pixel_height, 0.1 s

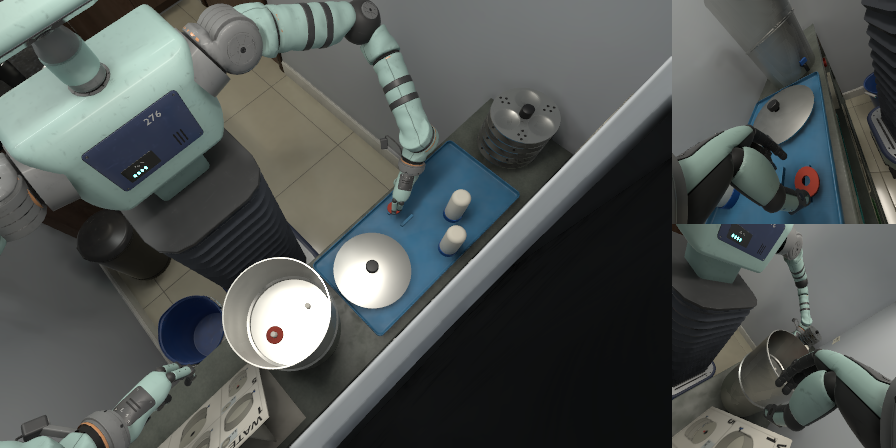R -295 610 -28, 0 100 0, 60 0 80, 24, tips 13 21 104, 18 58 105, 3 58 106. L 94 931 423, -8 100 5, 19 -3 98, 29, tips 13 -10 104, 13 -69 105, 5 -36 62. Base. Camera 989, -7 93 36, 100 7 0

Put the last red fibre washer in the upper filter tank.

R173388379500500500501t501500500i500500500m500500500 L394204038500500500501t500500500i500500500m500500500 B500500500
